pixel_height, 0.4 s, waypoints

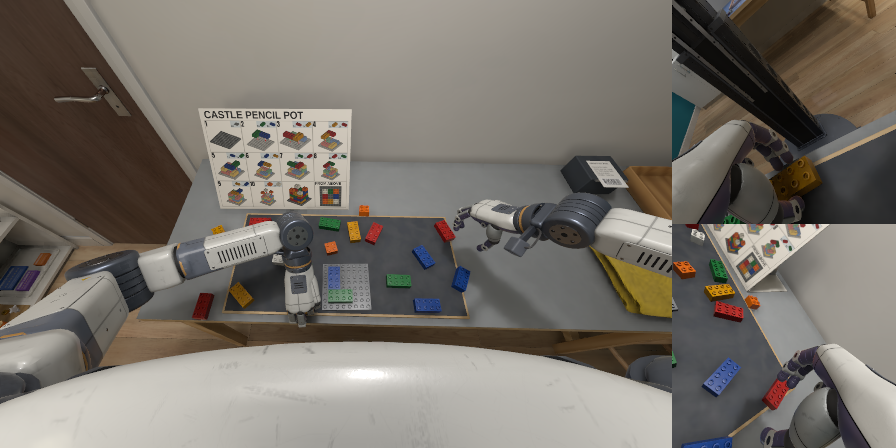R 330 555 313, 0 100 0, -51 0 86, 54, tips 15 12 124, 23 82 125, 6 81 125, -10 40 66, -21 39 60. L -93 665 172, -1 100 -1, -11 1 99, 37, tips 15 -20 124, 24 -73 125, 6 -72 125, -10 -40 66, -21 -39 60. Base. Head -1 58. Camera 696, 0 85 53, 100 0 0

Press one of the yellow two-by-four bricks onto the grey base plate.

R469235142500500500499t500500500i500500500m500501500r500500500l500500500 L298305030500500500488t500495500i500507500m500507500r500500499l500500500
